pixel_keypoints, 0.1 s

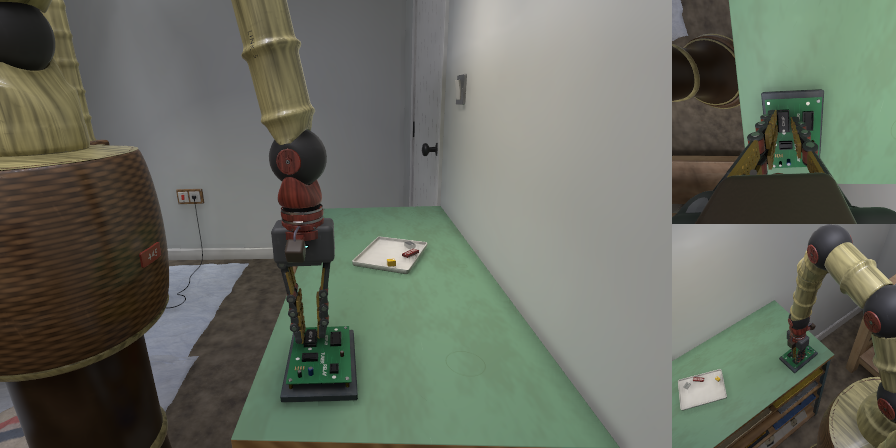R -42 168 628, 4 95 31, 100 -4 -2, 22. Base. Camera 405, -4 -95 -31

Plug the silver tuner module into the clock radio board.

R469542497461643497486642497 B500500500
